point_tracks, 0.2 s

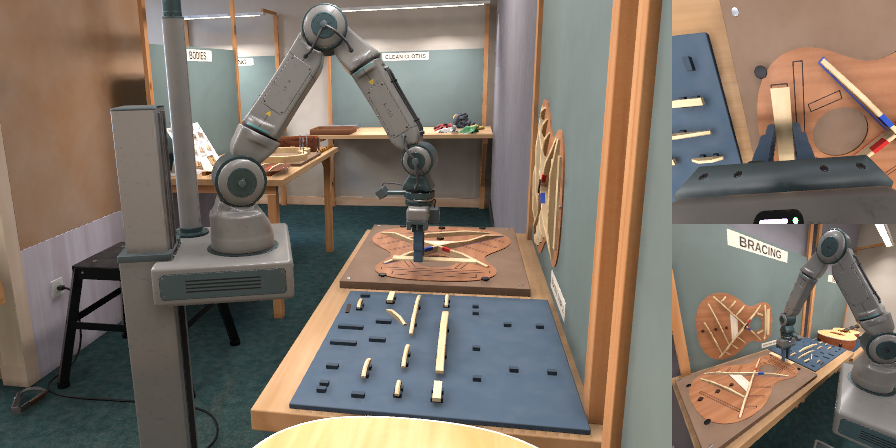R 191 71 1427, 2 97 25, 21 -25 95, 23. Base. Camera 482, -3 -97 -24
0: (418.4, 203.2, 1.398)
1: (417.0, 256.6, 1.407)
2: (418.5, 251.2, 1.448)
base: (0.000, 0.000, 0.000)

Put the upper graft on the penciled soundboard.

0: (418.4, 204.3, 1.398)
1: (417.1, 257.4, 1.409)
2: (418.4, 252.5, 1.445)
